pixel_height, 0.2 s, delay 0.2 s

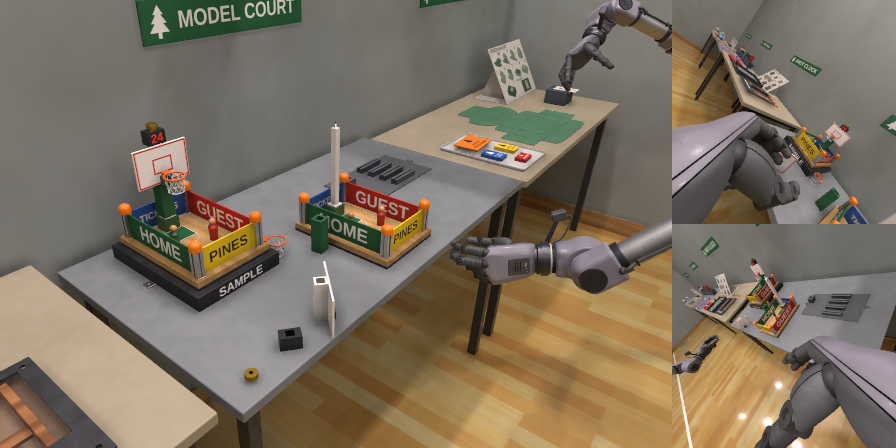R 735 343 1516, 9 48 -87, -89 43 14, 96, tips 15 -12 123, 26 105 124, 5 106 125, -16 106 122, -40 102 103. L 266 544 890, -58 22 78, 80 1 60, 31, tips 15 -24 124, 23 -70 126, 5 -70 126, -11 -40 66, -27 -38 59. Base. Camera 753, 0 49 87, 100 -1 0

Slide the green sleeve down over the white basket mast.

R587073410500500500500t500500500i500500500r500500500 L463243211500500500501t500500500i500500500m500500500r500500500l500500500 B532622424
